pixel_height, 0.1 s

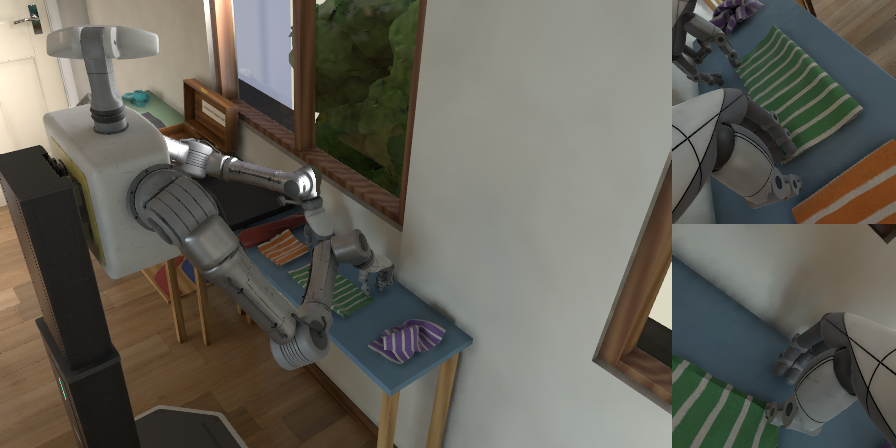R 137 1112 1328, 0 100 0, 79 0 62, 30, tips 15 28 134, 26 74 135, 7 74 135, -11 43 71. L -38 1108 1485, -13 98 16, -60 -21 77, 23, tips 15 -31 134, 26 -70 135, 7 -70 135, -11 -43 71. Base. Camera 1137, 1 56 83, 100 -3 0

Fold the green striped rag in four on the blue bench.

R375285029500500500501t500499500i500500501m500500500r500501500 L312250035500500500500t500500500i500500500m500500500r500500500 B500500500
